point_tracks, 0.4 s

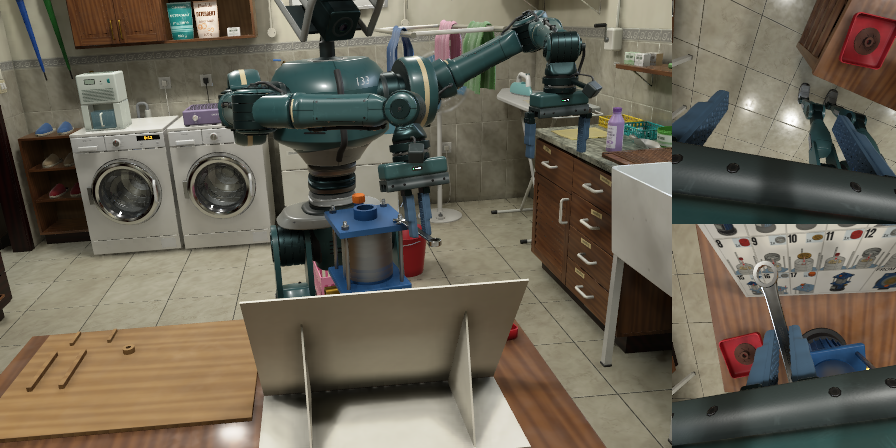R 146 10 1043, 13 99 10, -97 15 -20, 13. L 468 -159 1278, 6 94 33, -97 13 -19, 110. Base. Camera 1463, -6 -94 -33
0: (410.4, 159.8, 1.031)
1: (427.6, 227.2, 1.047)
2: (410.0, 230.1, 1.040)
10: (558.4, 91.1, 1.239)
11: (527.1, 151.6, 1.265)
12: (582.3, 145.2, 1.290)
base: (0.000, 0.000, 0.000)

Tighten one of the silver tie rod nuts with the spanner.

0: (398.1, 161.3, 1.029)
1: (406.0, 230.7, 1.040)
2: (394.2, 231.0, 1.042)
10: (557.7, 90.7, 1.239)
11: (526.5, 151.2, 1.265)
12: (581.7, 144.8, 1.290)
